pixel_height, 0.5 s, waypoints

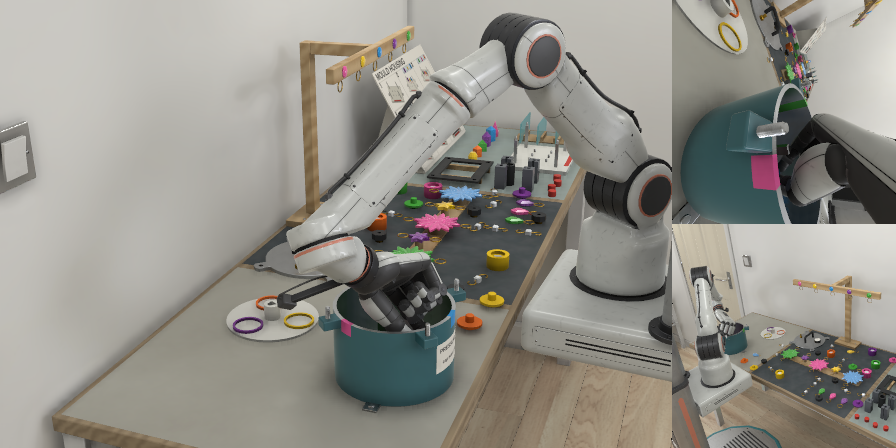R 124 720 1271, 54 83 -11, 25 -3 97, 0, tips 21 51 177, 23 80 178, 9 62 96, -14 58 86, -30 57 78. Base. Camera 790, -1 37 93, 100 3 0

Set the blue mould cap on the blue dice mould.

R423341070500500500504t500496500i500503500m500500503r500500502l500499501 B500500500
